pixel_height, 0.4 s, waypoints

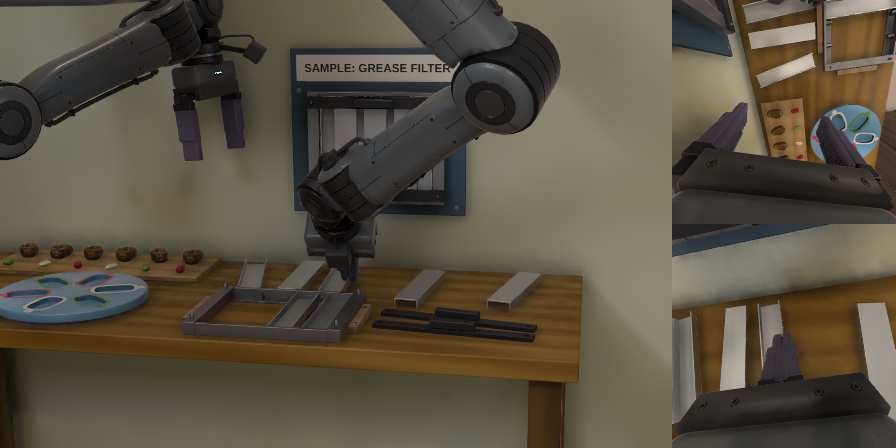R 12 438 1594, 12 72 69, 99 0 -17, 0. L -185 260 1649, 10 99 -3, -51 3 -86, 94. Camera 460, 0 23 97, 100 2 0

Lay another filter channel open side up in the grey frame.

R337240069498501500499
